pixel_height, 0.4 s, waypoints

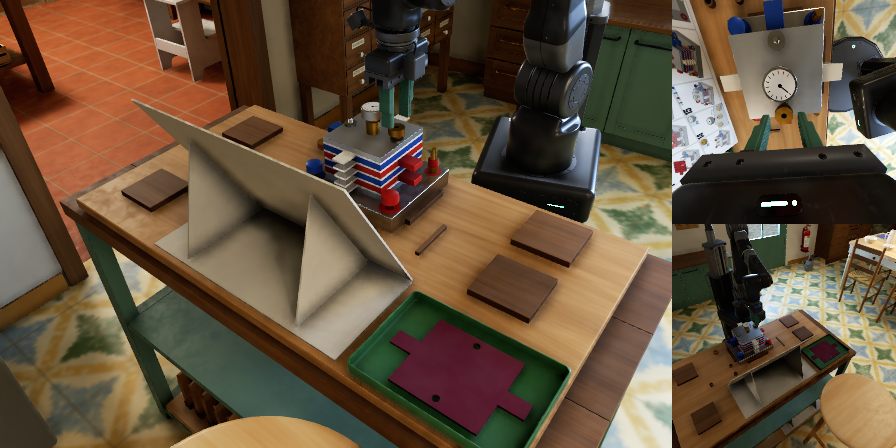R 77 448 858, 0 100 0, 65 0 76, 39. Base. Camera 645, -4 62 78, 100 6 0

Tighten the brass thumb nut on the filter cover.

R395102217500393500500 B500500500
